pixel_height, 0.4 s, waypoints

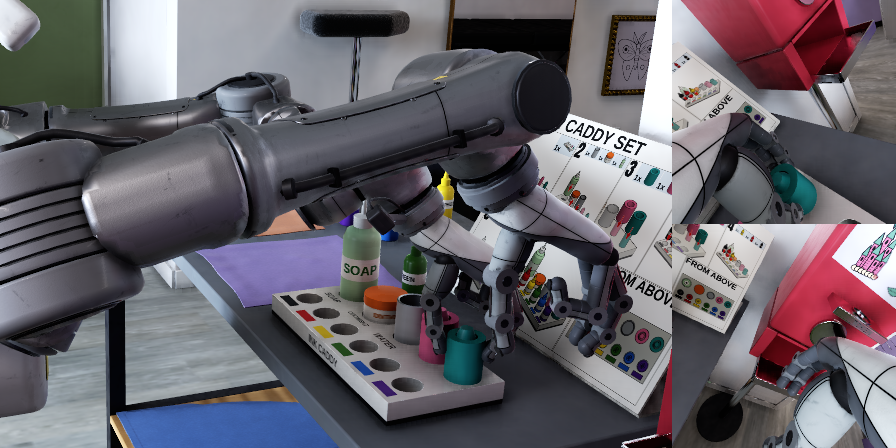R 199 341 777, 0 100 0, 98 0 19, 56, tips 13 15 134, 25 86 135, 7 87 135, -11 44 71. L 172 455 1002, 2 100 0, -100 2 7, 35, tips 14 -23 134, 26 -74 136, 7 -76 135, -11 -47 60. Base. Camera 525, 2 31 95, 100 -6 0

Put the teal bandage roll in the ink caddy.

R544335183500500500501t500500500i500500500r500500500 L465345067500500500504t500502500i500498500m500498500r500500500 B500500500
